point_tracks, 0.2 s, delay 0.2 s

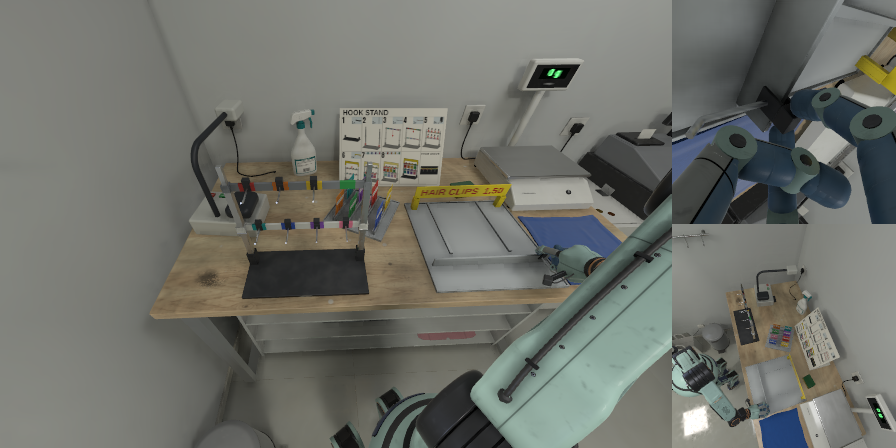R 613 91 722, 6 -9 99, 6 -99 -10, 24, tips 0 29 102, 12 6 148, -16 7 149. Base. Camera 626, 0 -71 -71
0: (583.5, 264.7, 0.603)
1: (543.7, 261.4, 0.724)
2: (545.8, 246.6, 0.720)
3: (0.000, 0.029, 0.102)
4: (0.012, 0.006, 0.148)
5: (-0.016, 0.007, 0.149)
base: (0.000, 0.000, 0.000)

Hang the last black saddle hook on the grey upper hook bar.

0: (590.7, 251.7, 0.572)
1: (547.7, 249.4, 0.693)
2: (548.8, 239.2, 0.691)
4: (0.005, 0.005, 0.144)
5: (-0.010, 0.006, 0.147)
